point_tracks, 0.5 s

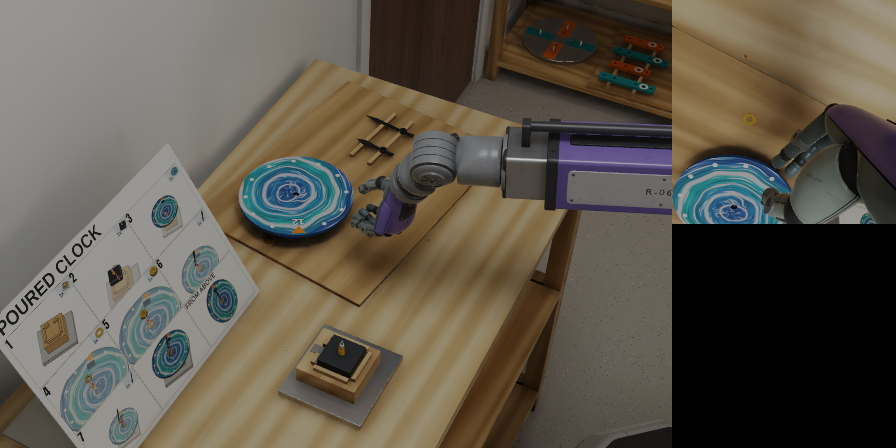R 52 -38 1802, -63 -19 76, 21 89 40, 21, tips 16 30 122, 21 65 123, 4 65 123, -12 66 120, -28 68 108. Base. Camera 1369, 1 -71 -70
0: (417.1, 212.7, 1.712)
1: (364.4, 188.2, 1.794)
2: (369.4, 210.6, 1.811)
3: (0.016, 0.030, 0.122)
4: (0.021, 0.065, 0.123)
5: (0.004, 0.065, 0.123)
6: (-0.012, 0.066, 0.120)
7: (-0.028, 0.068, 0.108)
base: (0.000, 0.000, 0.000)

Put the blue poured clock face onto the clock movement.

0: (422.4, 224.8, 1.788)
1: (366.7, 198.2, 1.859)
2: (371.7, 218.0, 1.880)
3: (0.015, 0.030, 0.122)
4: (0.021, 0.065, 0.122)
5: (0.004, 0.065, 0.122)
6: (-0.012, 0.067, 0.120)
